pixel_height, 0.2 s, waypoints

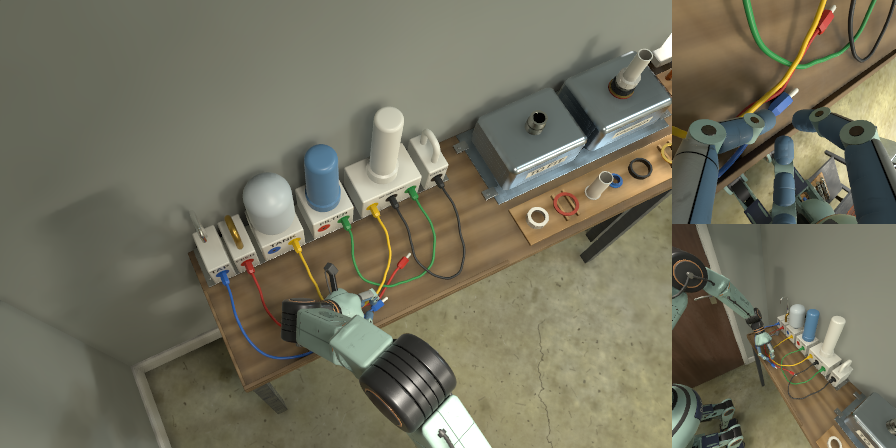R 59 1357 337, 52 80 30, 82 -36 -45, 18, tips 0 -17 147, 15 9 146, -15 8 146. Base. Camera 1414, 0 93 36, 100 1 0

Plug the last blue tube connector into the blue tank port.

R365307054496483498501t500500500i501500500m500500500 B500500500
